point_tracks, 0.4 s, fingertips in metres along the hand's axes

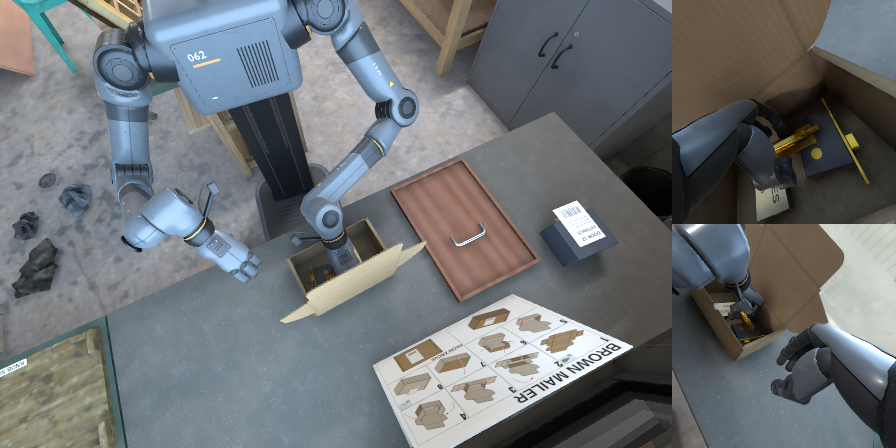R -215 89 762, 6 38 92, 79 55 -28, 23, tips 17 27 123, 25 67 125, 6 67 125, -14 67 121. L 22 143 885, 7 38 92, -49 -79 36, 14, tips 17 -24 108, 26 -64 108, 6 -45 64, -13 -42 57. Base. Camera 1690, -7 -38 -92
0: (227.5, 243.9, 0.652)
1: (239.8, 254.8, 0.768)
2: (252.5, 265.1, 0.756)
3 thumb: (0.017, 0.027, 0.123)
4 index: (0.025, 0.067, 0.125)
5 middle: (0.006, 0.067, 0.125)
6 ring: (-0.014, 0.067, 0.121)
10: (340.5, 262.5, 0.775)
11: (339.7, 268.7, 0.892)
12: (345.9, 279.0, 0.879)
13 thumb: (0.017, -0.024, 0.108)
14 index: (0.026, -0.064, 0.108)
15 middle: (0.006, -0.045, 0.064)
16 ring: (-0.013, -0.042, 0.057)
base: (0.000, 0.000, 0.000)

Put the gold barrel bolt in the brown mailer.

0: (227.5, 243.9, 0.652)
1: (239.7, 254.8, 0.768)
2: (252.6, 265.2, 0.756)
5 middle: (0.006, 0.068, 0.125)
6 ring: (-0.015, 0.067, 0.121)
10: (340.6, 262.6, 0.775)
11: (339.1, 267.6, 0.893)
12: (346.6, 280.3, 0.878)
13 thumb: (0.017, -0.020, 0.108)
14 index: (0.026, -0.074, 0.109)
15 middle: (0.006, -0.044, 0.073)
16 ring: (-0.013, -0.040, 0.066)
